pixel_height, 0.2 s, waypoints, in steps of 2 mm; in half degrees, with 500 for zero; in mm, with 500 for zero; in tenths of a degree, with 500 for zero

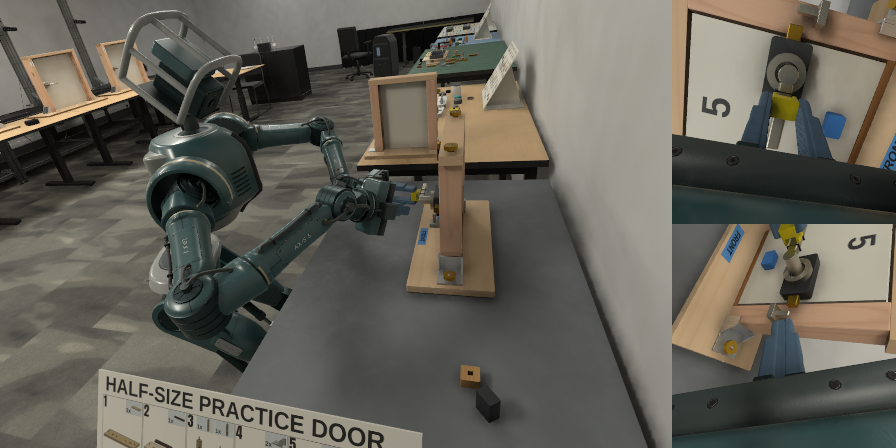R 91 422 803, 66 47 59, 35 -88 31, 0. L 134 465 962, 85 0 -53, 0 100 0, 25. Base. Camera 1378, -7 48 88, 99 14 0

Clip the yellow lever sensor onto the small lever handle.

R402209478500500500501 L412194457500499500475 B500500500
